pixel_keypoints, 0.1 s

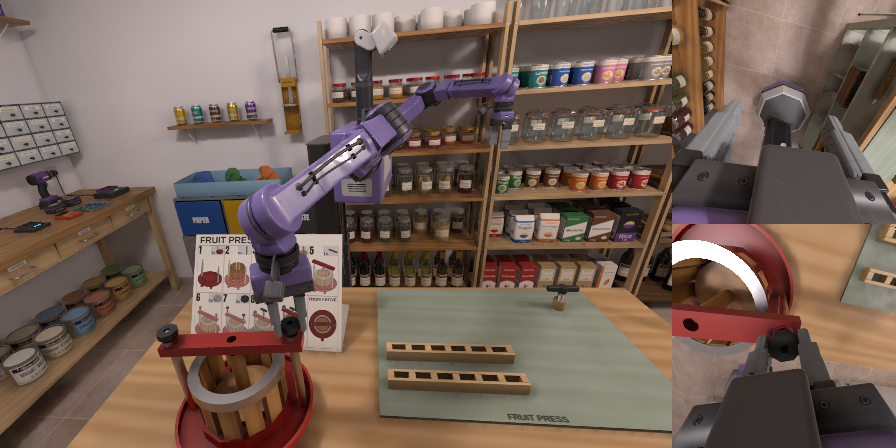R -82 176 557, 8 91 40, 96 -18 23, 33. L 643 -319 1252, 8 92 40, -5 40 -92, 94. Base. Camera 625, -7 -91 -40

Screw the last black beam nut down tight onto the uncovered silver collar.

R443561503434656500472641506 L664331500 B500500500
